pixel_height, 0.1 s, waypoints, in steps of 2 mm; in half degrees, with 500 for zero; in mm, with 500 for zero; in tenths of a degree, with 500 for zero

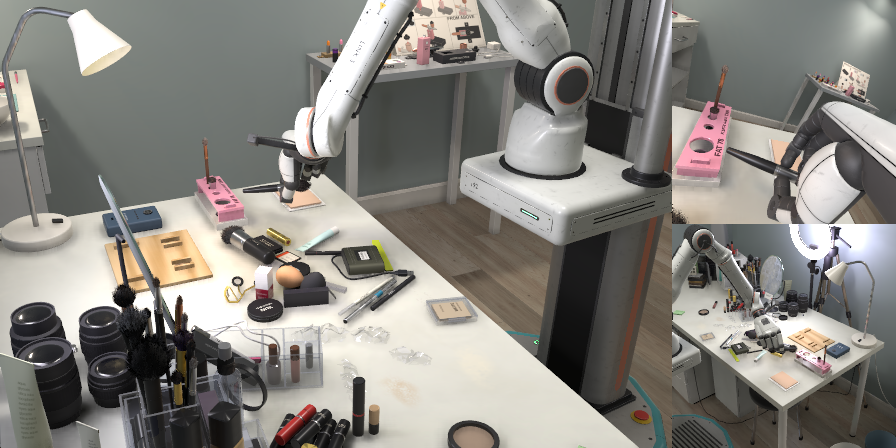R -109 605 1410, -23 93 27, 0 -28 96, 3, tips 24 48 155, 26 82 157, 9 62 101, -14 57 90, -30 56 81. Base. Camera 1423, 0 44 90, 100 0 0

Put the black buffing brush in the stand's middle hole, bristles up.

R266173423535452486498t500501500i500500499m500500500r500500500l500499501 B500500500
